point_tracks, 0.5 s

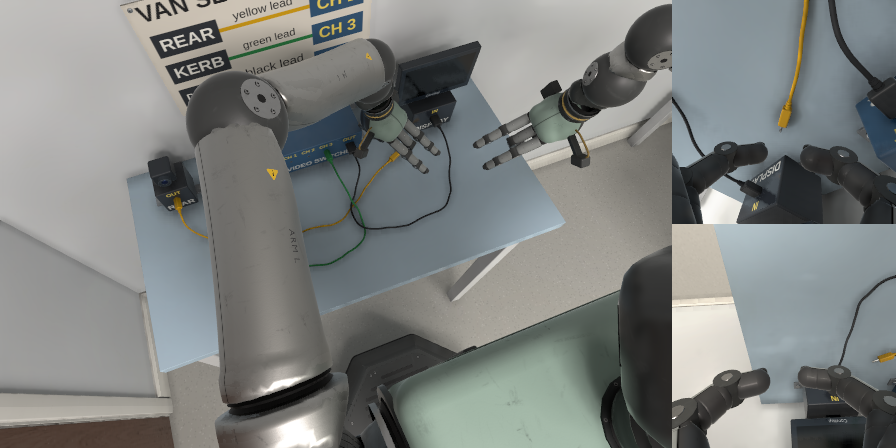R 378 -166 805, -7 17 98, -93 34 -13, 21, tips 0 -20 129, 23 102 129, 0 18 131, -23 102 129. L 120 -178 898, 27 28 92, -80 -47 38, 24, tips 0 22 128, 23 -101 131, 0 -20 130, -23 -101 131. Base. Camera 824, -3 -41 -91
0: (563.2, 113.0, 0.687)
1: (534.3, 136.1, 0.807)
2: (516.5, 142.5, 0.802)
3: (0.000, -0.020, 0.129)
4: (0.023, 0.102, 0.129)
5: (0.000, 0.018, 0.131)
6: (-0.023, 0.102, 0.129)
10: (380.0, 114.2, 0.787)
11: (380.9, 138.8, 0.906)
12: (397.8, 146.7, 0.889)
13: (0.000, 0.022, 0.128)
14: (0.023, -0.101, 0.131)
15: (0.000, -0.020, 0.130)
16: (-0.023, -0.101, 0.131)
base: (0.000, 0.000, 0.000)

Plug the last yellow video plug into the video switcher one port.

0: (562.8, 113.2, 0.687)
1: (534.0, 136.3, 0.808)
2: (516.2, 142.7, 0.803)
5: (0.000, 0.019, 0.131)
10: (387.2, 121.0, 0.806)
11: (385.6, 141.6, 0.926)
12: (400.7, 152.1, 0.911)
14: (0.023, -0.103, 0.128)
16: (-0.023, -0.103, 0.129)
